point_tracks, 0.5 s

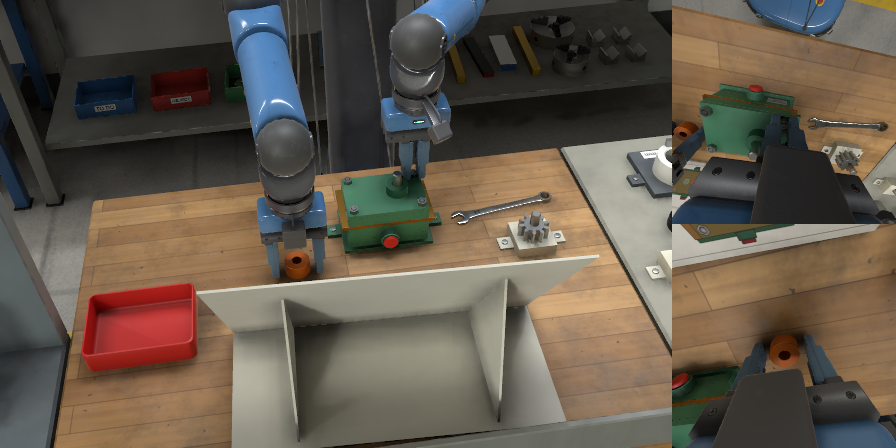R -59 60 1125, 4 72 69, -99 11 -6, 56. L 121 -87 1159, 4 72 70, 99 -12 6, 12. Base. Camera 839, -4 -72 -70
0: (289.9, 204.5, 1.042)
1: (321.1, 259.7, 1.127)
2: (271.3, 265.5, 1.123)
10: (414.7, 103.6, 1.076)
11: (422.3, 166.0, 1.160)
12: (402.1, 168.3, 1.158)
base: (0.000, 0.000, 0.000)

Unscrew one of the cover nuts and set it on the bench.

0: (288.4, 189.4, 1.022)
1: (320.3, 247.0, 1.108)
2: (269.6, 252.4, 1.104)
10: (414.6, 104.0, 1.076)
11: (415.9, 164.2, 1.165)
12: (408.3, 170.7, 1.154)
